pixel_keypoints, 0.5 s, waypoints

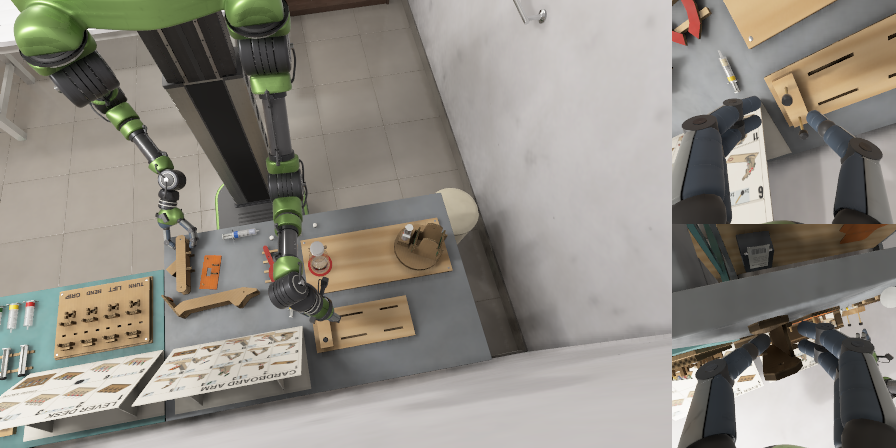R -526 79 1344, 45 89 8, 89 -45 -6, 30, tips 0 -24 146, 12 23 147, -12 23 147. L -48 267 1136, 1 37 93, 94 31 -13, 50, tips 0 34 146, 12 -33 147, -12 -33 146. Base. Camera 2096, -1 -37 -93

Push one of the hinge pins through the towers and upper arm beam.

R334487500345536499355528500t500505500i500495500m500494500 L481623500493638500473628499t500500500i500500500m500500500 B500500500
